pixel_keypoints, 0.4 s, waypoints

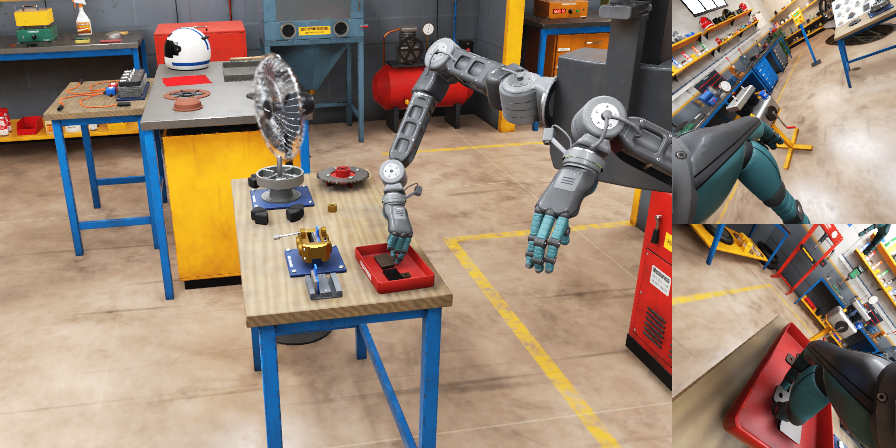R 161 88 1914, -18 92 35, 25 38 -89, 10, tips 15 29 124, 15 62 125, 7 45 62, -10 43 56. L 351 43 1172, 2 92 39, 65 -31 69, 96, tips 15 12 123, 21 -106 124, 4 -106 125, -13 -107 122. Camera 850, -2 -92 -39

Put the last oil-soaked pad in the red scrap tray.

R568485500557542502561551498t500497500i500504500m500500500r500500500 L718435500
